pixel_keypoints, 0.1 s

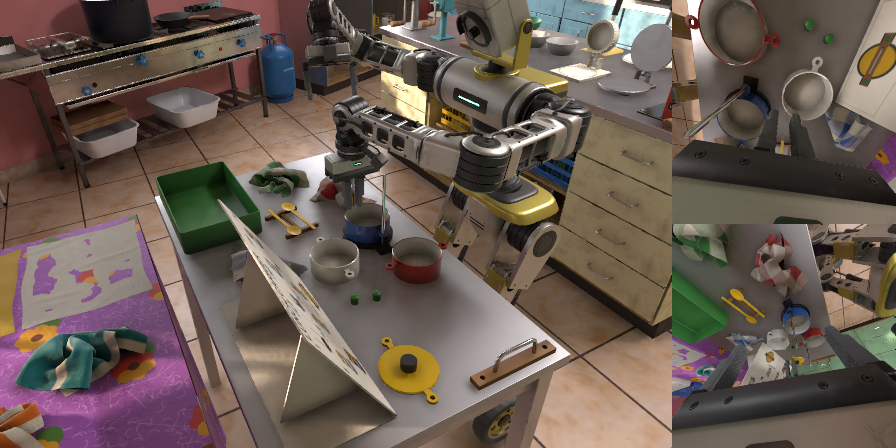R -10 -346 1326, 12 98 16, 98 -15 16, 110. L 39 -49 1127, 4 83 56, -90 28 -35, 17. Base. Camera 757, -4 -83 -56

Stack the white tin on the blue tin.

R490234500 L515403507509477507523471507
